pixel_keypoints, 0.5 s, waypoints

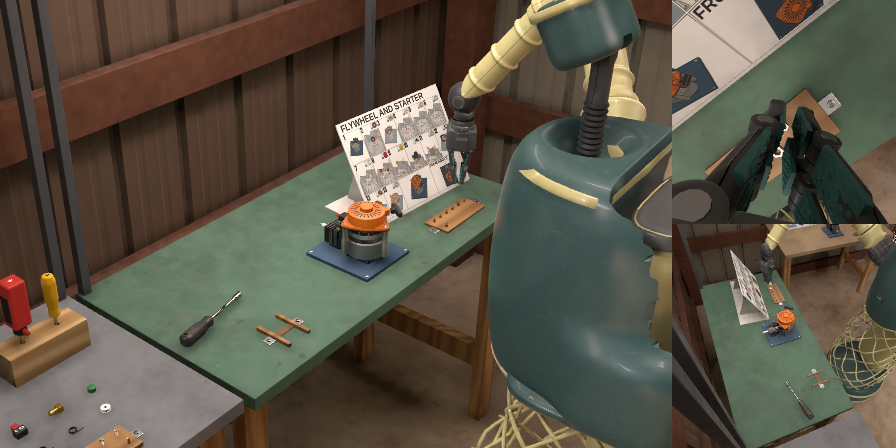R 341 -138 2600, -1 87 50, 99 7 -10, 9. Base. Camera 1279, 0 -86 -50

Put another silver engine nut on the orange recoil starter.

R573358443567420444574420445 B500500500
